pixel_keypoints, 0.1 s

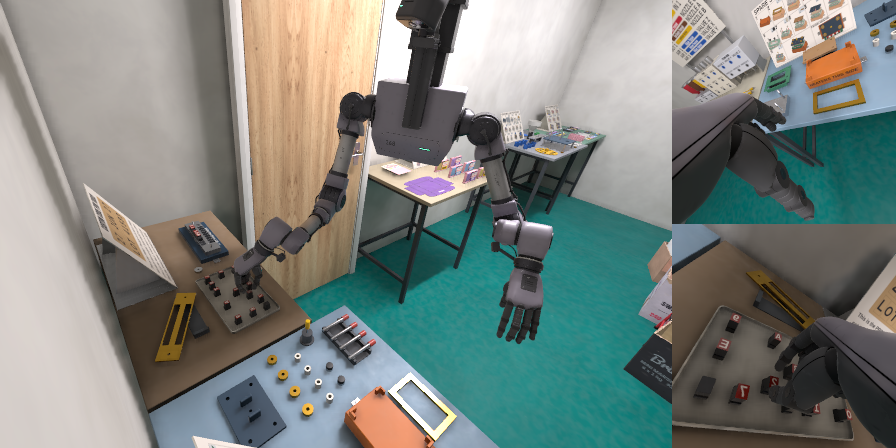R -291 211 1063, -8 86 51, -90 15 -40, 9, tips 15 29 124, 22 63 125, 5 43 74, -11 40 66, -27 37 60. L 435 245 828, -8 86 51, 38 -45 81, 96, tips 15 12 123, 26 -105 124, 5 -106 125, -16 -106 122, -40 -102 103. Base. Camera 795, 8 -86 -51

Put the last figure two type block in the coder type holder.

R411554506416595504410597508t500505500i500495500m500500500r500500500l500500500 L683587500 B500500500
